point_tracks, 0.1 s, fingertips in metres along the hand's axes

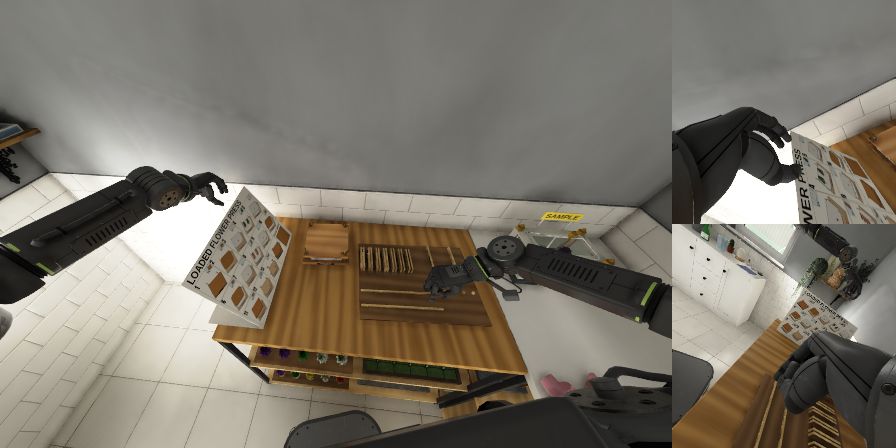R 255 195 588, -20 78 59, -98 -20 -7, 0, tips 18 37 67, 15 40 104, 5 36 63, -9 34 55, -19 33 50. L -329 -79 645, 17 45 88, 10 88 -47, 31, tips 13 -18 104, 20 -61 105, 5 -61 105, -9 -34 55, -18 -33 50. Base. Head -10 46. Camera 1598, 0 -70 -72
0: (455.9, 266.8, 0.517)
1: (435.7, 298.0, 0.588)
2: (428.5, 296.7, 0.587)
3 thumb: (0.018, 0.037, 0.067)
4 index: (0.015, 0.040, 0.104)
5 middle: (0.005, 0.036, 0.063)
6 ring: (-0.009, 0.034, 0.055)
7 little: (-0.019, 0.033, 0.050)
10: (189.9, 168.0, 0.540)
11: (219.6, 202.9, 0.633)
12: (222.1, 188.5, 0.657)
13 thumb: (0.013, -0.018, 0.104)
14 index: (0.020, -0.061, 0.105)
15 middle: (0.005, -0.061, 0.105)
16 ring: (-0.009, -0.034, 0.055)
17 little: (-0.018, -0.033, 0.050)
base: (0.000, 0.000, 0.000)
head: (-0.171, 0.798)

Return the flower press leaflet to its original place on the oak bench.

0: (456.1, 266.9, 0.517)
1: (435.7, 298.1, 0.588)
2: (428.5, 296.8, 0.587)
3 thumb: (0.018, 0.038, 0.067)
4 index: (0.014, 0.040, 0.104)
5 middle: (0.005, 0.037, 0.063)
10: (168.0, 170.5, 0.565)
11: (211.3, 201.7, 0.634)
12: (206.4, 197.1, 0.668)
14 index: (0.020, -0.061, 0.106)
